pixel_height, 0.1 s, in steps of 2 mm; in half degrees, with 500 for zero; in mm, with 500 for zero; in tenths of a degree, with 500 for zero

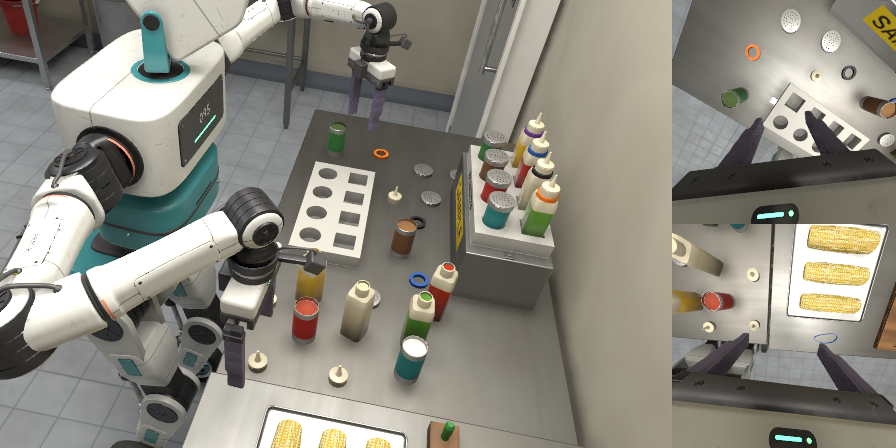R -54 723 529, 0 100 0, -22 0 -98, 128. L 148 728 1253, -1 100 0, 56 0 -83, 77. Base. Camera 1780, 7 66 75, 99 -11 0

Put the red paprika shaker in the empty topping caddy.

R251341529 L357131523497495503490 B500500500
